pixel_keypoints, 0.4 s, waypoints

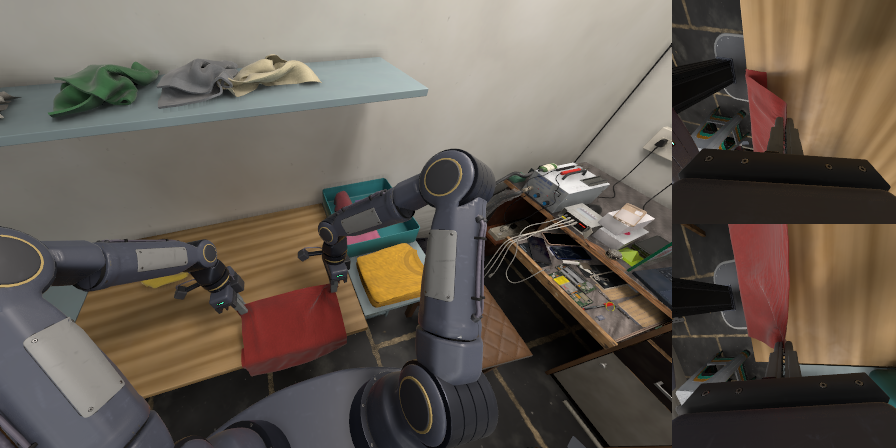R -8 194 756, -3 83 56, -27 -55 79, 2. L -266 241 699, 25 75 61, -27 -55 79, 2. Base. Camera 1573, 0 -68 -73

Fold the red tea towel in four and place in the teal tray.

R491533580491575584490571573 L387566588409598579408604590
